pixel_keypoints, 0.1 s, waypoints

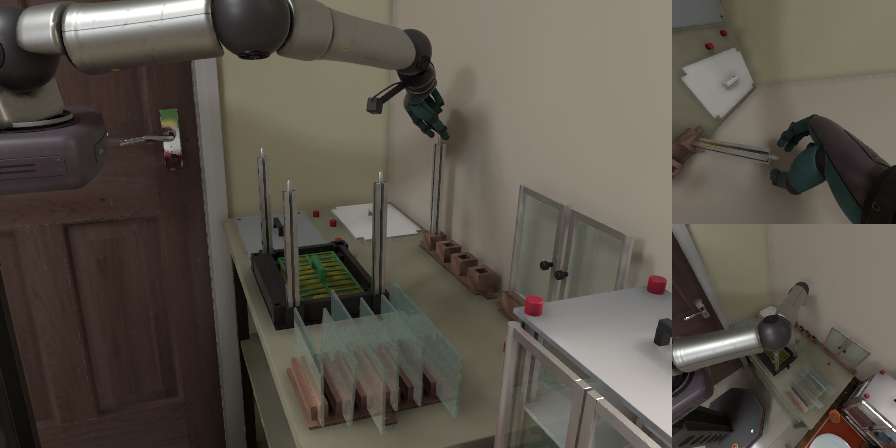R 210 -190 1190, 62 65 44, -30 -33 90, 34, tips 15 22 124, 23 72 125, 6 71 125, -10 41 66, -22 39 60. Base. Camera 506, -1 -94 -35

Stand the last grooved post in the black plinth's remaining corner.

R568310505606378503593370507t500500500i500499499m500501500l500500500 B501500500
